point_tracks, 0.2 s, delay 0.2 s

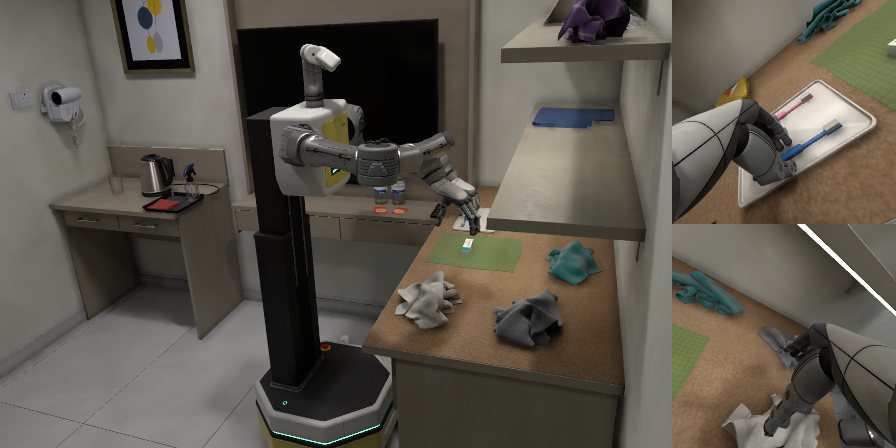R 366 4 1782, 7 93 37, 78 18 -60, 104, tips 9 -10 133, 25 112 135, 7 113 135, -11 113 131. L 524 -43 2384, 10 93 35, -92 -5 39, 24, tips 15 -31 134, 25 -70 135, 6 -71 136, -11 -71 132. Base. Camera 887, -7 -93 -36
0: (456.6, 186.5, 1.739)
1: (438.1, 220.8, 1.819)
2: (475.2, 228.2, 1.745)
3: (0.009, -0.010, 0.133)
4: (0.025, 0.112, 0.135)
5: (0.007, 0.113, 0.135)
6: (-0.011, 0.113, 0.131)
10: (464.3, 183.9, 2.342)
11: (459.5, 212.1, 2.393)
12: (470.4, 212.6, 2.376)
13: (0.015, -0.031, 0.134)
14: (0.025, -0.070, 0.135)
15: (0.006, -0.071, 0.136)
16: (-0.011, -0.071, 0.132)
base: (0.000, 0.000, 0.000)

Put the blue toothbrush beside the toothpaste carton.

0: (456.7, 186.5, 1.739)
1: (438.1, 220.8, 1.819)
2: (475.3, 228.2, 1.745)
10: (464.4, 186.0, 2.345)
11: (459.5, 214.1, 2.396)
12: (470.4, 214.6, 2.379)
14: (0.025, -0.071, 0.135)
